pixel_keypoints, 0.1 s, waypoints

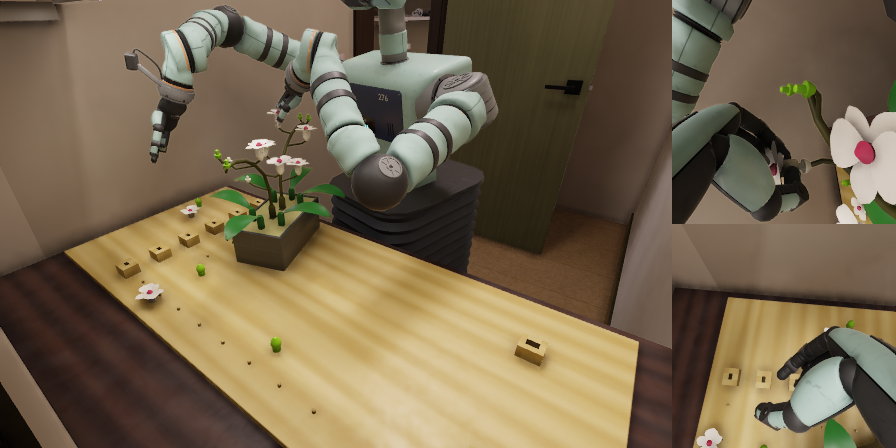R -357 -137 729, -15 97 -21, -42 13 90, 17, tips 13 19 105, 12 61 105, 6 36 62. L -134 -238 846, -58 71 39, 9 54 -84, 4, tips 15 -26 91, 16 -46 92, 6 -38 54. Base. Camera 474, -3 -87 -49

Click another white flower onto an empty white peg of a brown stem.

R334313500319389496319400504t500500500i500500500m500500500 L469276501441347504441343498t500497499i501505497m500500500 B500501500
